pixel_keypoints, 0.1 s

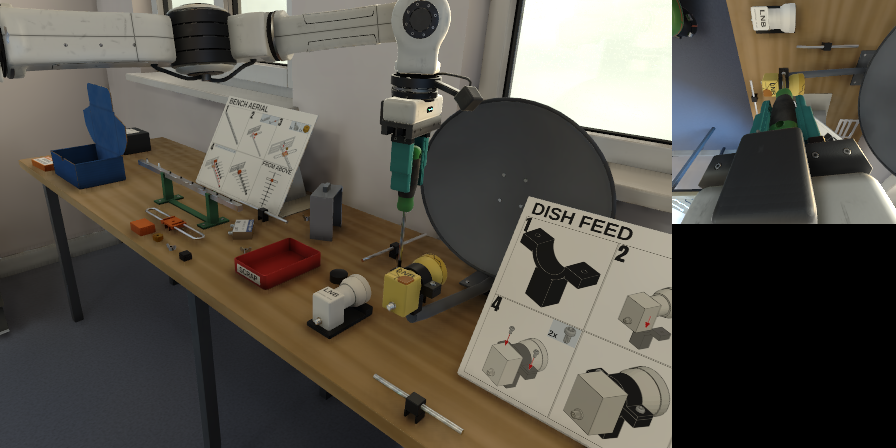R 108 -67 747, -3 92 39, 57 -31 76, 33. Base. Camera 526, 2 -92 -39

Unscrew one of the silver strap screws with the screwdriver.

R576302495564424517576422474 B500500500
